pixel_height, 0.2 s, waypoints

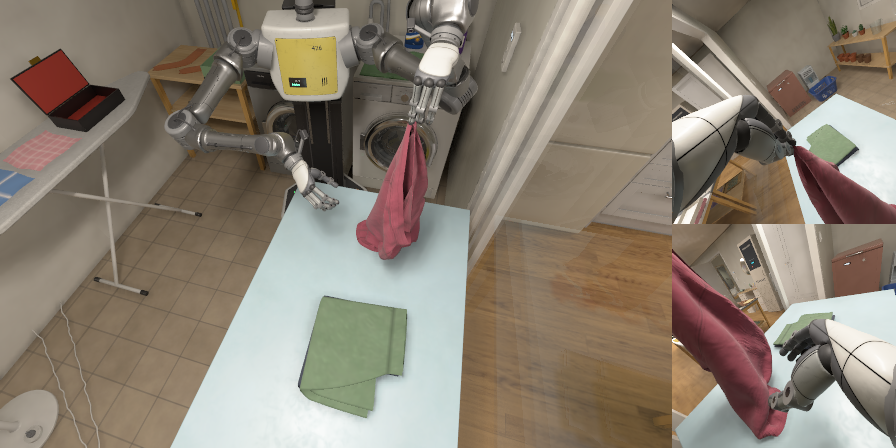R -35 764 707, 82 57 -5, -6 0 -100, 64, tips 12 11 134, 25 91 136, 6 91 135, -11 92 131. L 166 438 627, -9 97 -24, 35 26 90, 0, tips 18 -48 134, 27 -57 137, 7 -51 133, -11 -51 131. Base. Camera 986, -3 80 61, 100 4 0

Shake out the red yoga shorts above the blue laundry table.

R333192222500500500501t500499500i500500500m500501500r500500500 L417116549t504466481i492526488m499505498r500499500 B500500500
